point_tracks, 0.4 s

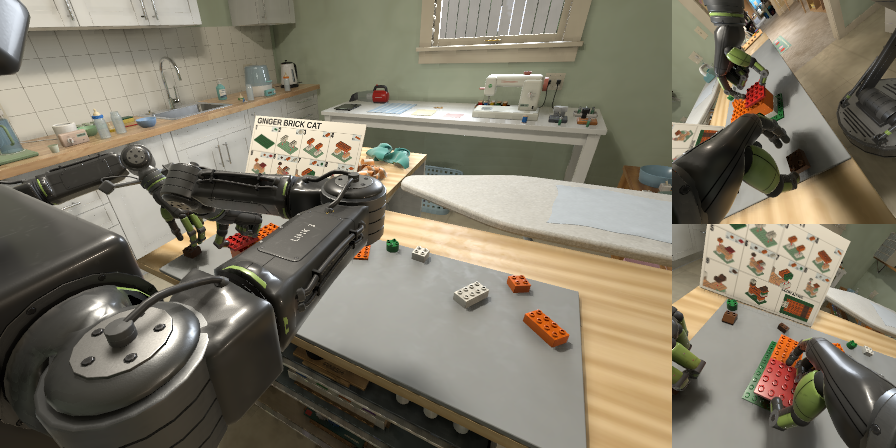R -222 35 745, -14 76 64, 67 -40 62, 35, tips 16 13 113, 15 81 115, 6 45 62, -11 43 56, -22 42 51. L -380 38 830, 9 86 50, -88 -17 44, 46, tips 15 -16 124, 24 -77 125, 6 -77 125, -10 -40 66, -21 -39 59. Base. Camera 490, -6 -86 -51
0: (235.6, 195.9, 0.668)
1: (227.9, 243.4, 0.728)
2: (248.5, 233.1, 0.762)
3: (0.016, 0.013, 0.113)
4: (0.015, 0.081, 0.115)
5: (0.006, 0.045, 0.062)
6: (-0.011, 0.043, 0.056)
7: (-0.022, 0.042, 0.051)
10: (171.1, 195.3, 0.770)
11: (178.4, 235.3, 0.845)
12: (195.7, 240.1, 0.816)
13: (0.015, -0.016, 0.124)
14: (0.024, -0.077, 0.125)
15: (0.006, -0.077, 0.125)
16: (-0.010, -0.040, 0.066)
17: (-0.021, -0.039, 0.059)
base: (0.000, 0.000, 0.000)

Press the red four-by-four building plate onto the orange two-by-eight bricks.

0: (239.8, 199.8, 0.665)
1: (232.1, 242.9, 0.734)
2: (246.9, 235.5, 0.759)
3: (0.016, 0.020, 0.112)
4: (0.016, 0.074, 0.113)
10: (171.1, 195.3, 0.770)
11: (178.5, 235.3, 0.845)
12: (195.8, 240.1, 0.816)
16: (-0.010, -0.040, 0.065)
17: (-0.021, -0.040, 0.058)
